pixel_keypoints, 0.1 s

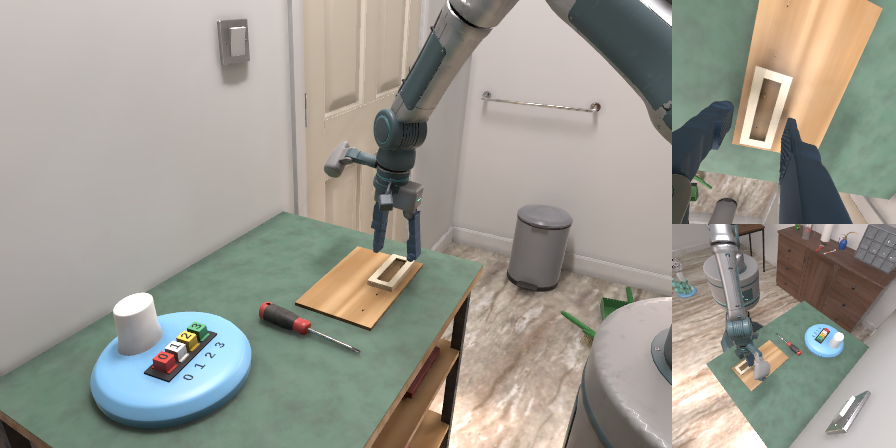R 93 44 1028, -9 88 47, -87 -30 39, 61. Base. Camera 551, 1 -90 -43

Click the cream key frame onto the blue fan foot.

R552452500 B500500500
